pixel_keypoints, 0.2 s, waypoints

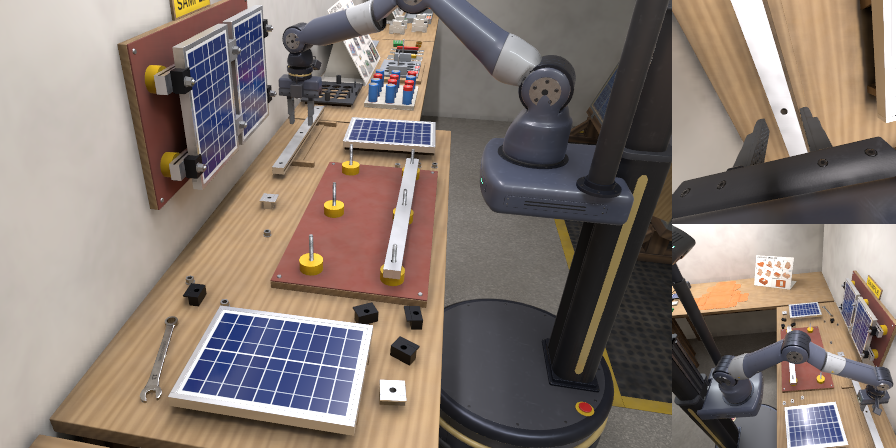R -98 -294 1514, -1 85 52, 98 11 -17, 42. Base. Camera 604, 1 -86 -52

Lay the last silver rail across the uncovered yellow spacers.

R463295509454354509475357508 B500499500
